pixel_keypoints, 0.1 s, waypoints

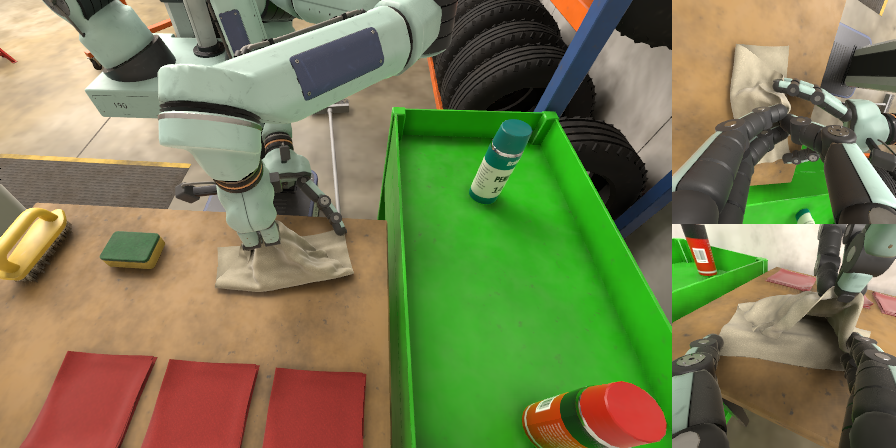R -82 20 642, 20 96 -20, -97 16 -19, 152, tips 0 -92 176, 15 91 178, -15 92 177. L -125 2 551, -5 36 93, -21 -91 34, 0, tips 0 6 176, 15 -5 179, -15 -4 178. Camera 1345, -2 -60 -80

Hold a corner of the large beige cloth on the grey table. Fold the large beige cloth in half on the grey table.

R448433505498506506415525506t500499501i500500499m500498500 L412453501426493500428509500t500472483i500524487m500522489
